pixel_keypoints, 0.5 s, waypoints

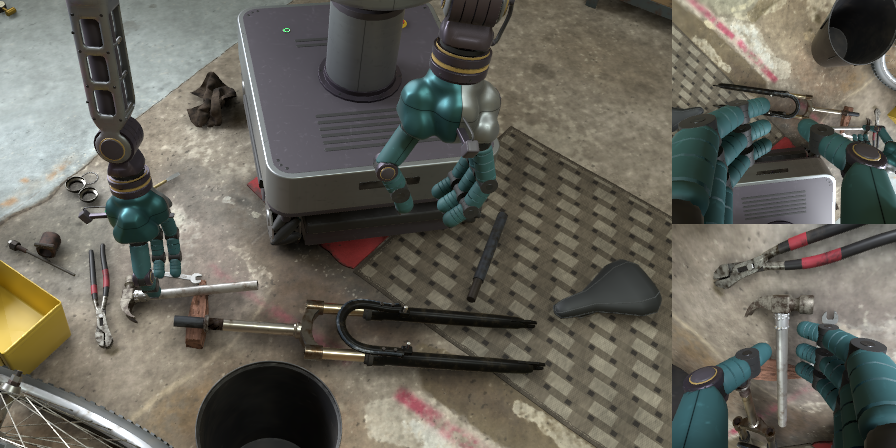R -397 118 1614, 6 81 58, -4 -58 81, 38, tips 0 -34 232, 37 32 235, 0 31 235, -37 32 235. L 149 -41 1197, -11 77 63, -98 1 -18, 42, tips 0 37 232, 37 -33 234, 0 -33 234, -37 -33 234. Camera 1402, 7 -64 -76

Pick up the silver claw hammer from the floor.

R313532513321610511325582514t500500500i500500500m500501500r500499499 L604369500t500500500i500500500m500500500r500500500
